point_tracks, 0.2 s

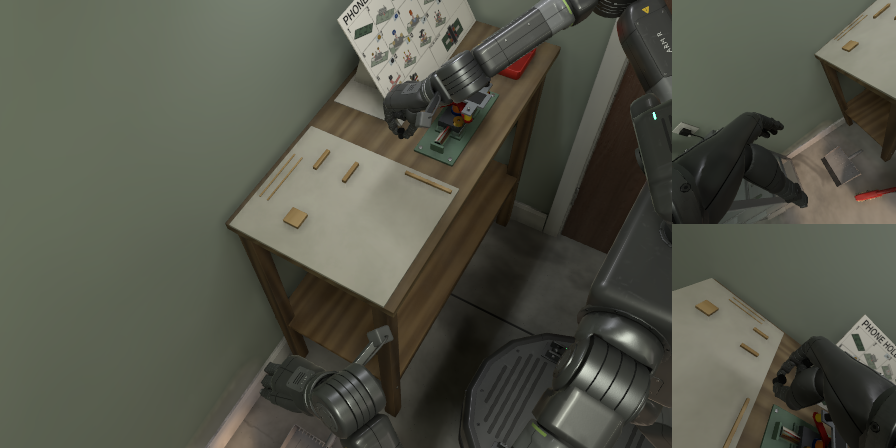R 135 -194 1252, 5 51 86, -84 -44 31, 2, tips 15 34 124, 17 56 126, 7 45 63, -10 42 56, -22 42 51. L -40 267 956, 11 54 84, 82 43 -38, 96, tips 15 12 123, 21 -106 124, 4 -106 125, -13 -107 122, -28 -104 102. Base. Camera 1926, -10 -54 -84
0: (402.6, 89.0, 1.149)
1: (404.5, 131.8, 1.249)
2: (395.2, 127.6, 1.256)
3: (0.015, 0.034, 0.124)
4: (0.017, 0.056, 0.126)
5: (0.007, 0.045, 0.063)
6: (-0.010, 0.042, 0.056)
7: (-0.022, 0.042, 0.051)
10: (297.7, 365.7, 0.855)
11: (339.7, 411.7, 0.933)
12: (281.1, 372.2, 0.978)
13: (0.015, 0.012, 0.123)
14: (0.021, -0.106, 0.124)
15: (0.004, -0.106, 0.125)
16: (-0.013, -0.107, 0.122)
17: (-0.028, -0.104, 0.102)
base: (0.000, 0.000, 0.000)

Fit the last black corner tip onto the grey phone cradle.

0: (426.7, 72.0, 1.149)
1: (426.5, 115.9, 1.248)
2: (417.9, 112.2, 1.255)
3: (0.016, 0.048, 0.119)
4: (0.019, 0.041, 0.120)
6: (-0.011, 0.042, 0.056)
7: (-0.021, 0.042, 0.051)
10: (298.0, 365.6, 0.855)
11: (339.7, 411.6, 0.934)
12: (281.1, 372.1, 0.978)
